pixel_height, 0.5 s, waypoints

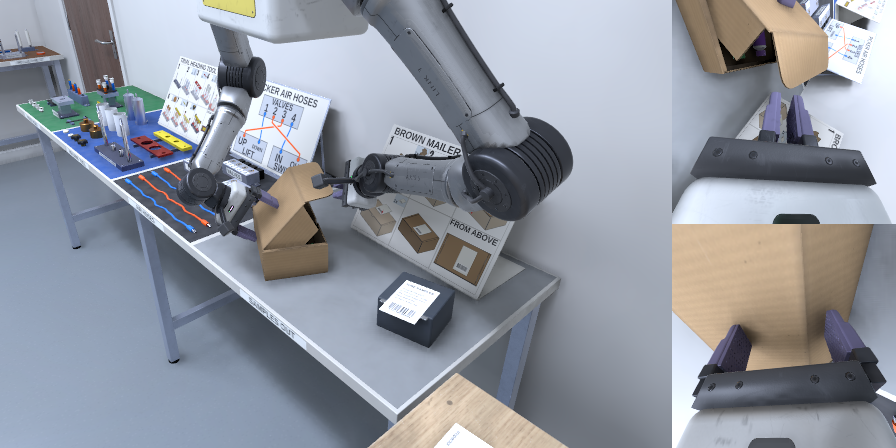R -178 585 1057, 79 58 19, -56 82 -14, 92. L 16 467 966, -45 55 71, 9 -76 64, 12. Base. Camera 688, 0 49 87, 100 0 0

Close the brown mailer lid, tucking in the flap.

R261218102500500500499 L330168229421478474500 B500500500
